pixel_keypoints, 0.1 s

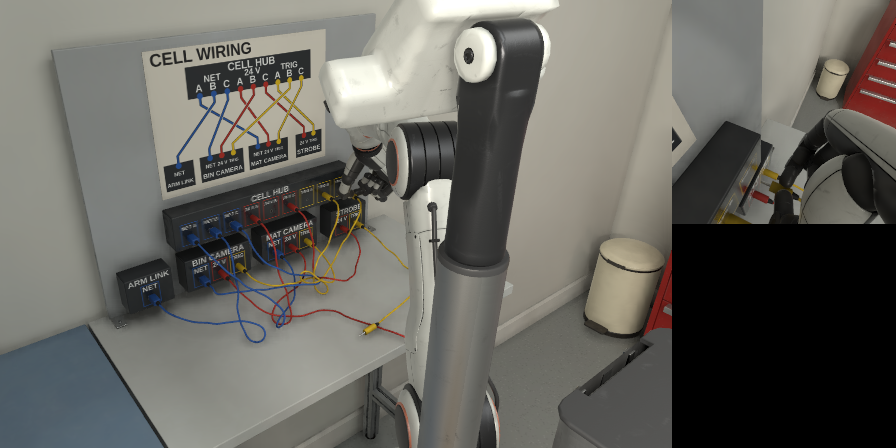R 39 -63 1416, -41 71 58, 74 -11 66, 0, tips 23 53 154, 26 78 157, 9 64 89, -14 61 80, -31 60 72. Base. Camera 772, 1 -88 -47

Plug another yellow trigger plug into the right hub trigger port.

R536404503511460503517459503t505523488i505478487m500500500r500500500l501499501 B500500500
